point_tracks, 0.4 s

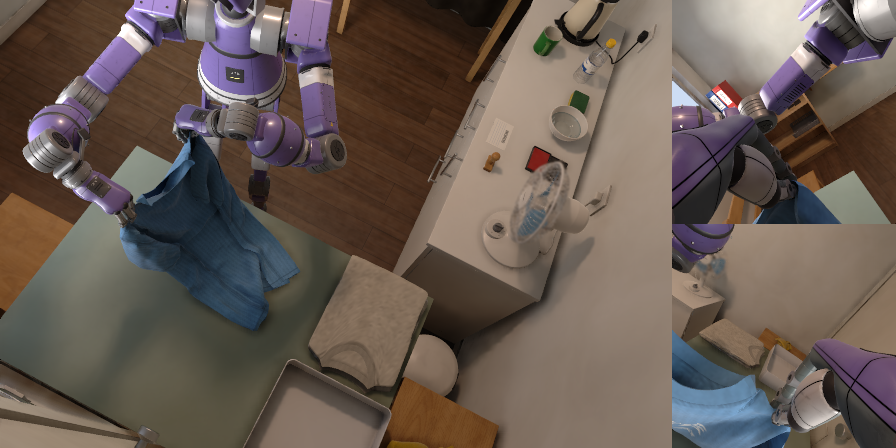R -478 -23 1253, 3 49 87, 88 39 -26, 0, tips 14 39 125, 22 49 125, 6 49 127, -12 47 122. L -364 -230 1362, -36 30 88, 86 48 19, 0, tips 16 -40 125, 21 -51 126, 5 -51 126, -13 -47 122. Base. Camera 2426, 16 -39 -91
0: (106.7, 183.9, 1.149)
1: (124.0, 211.3, 1.255)
2: (130.8, 214.6, 1.250)
3: (0.014, 0.039, 0.125)
4: (0.022, 0.049, 0.125)
5: (0.006, 0.049, 0.127)
6: (-0.012, 0.047, 0.122)
10: (196.2, 107.7, 1.256)
11: (193.2, 133.0, 1.364)
12: (185.9, 128.9, 1.360)
13: (0.016, -0.040, 0.125)
14: (0.021, -0.051, 0.126)
15: (0.005, -0.051, 0.126)
16: (-0.013, -0.047, 0.122)
base: (0.000, 0.000, 0.000)

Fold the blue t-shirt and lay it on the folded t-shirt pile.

0: (111.8, 175.0, 1.098)
1: (132.3, 207.2, 1.202)
2: (138.8, 210.7, 1.194)
3: (0.020, 0.077, 0.105)
4: (0.019, 0.029, 0.115)
5: (0.005, 0.036, 0.119)
10: (210.6, 100.2, 1.204)
11: (203.4, 126.2, 1.310)
12: (195.7, 121.9, 1.305)
13: (0.020, -0.076, 0.105)
14: (0.019, -0.028, 0.114)
15: (0.005, -0.040, 0.119)
16: (-0.013, -0.048, 0.121)
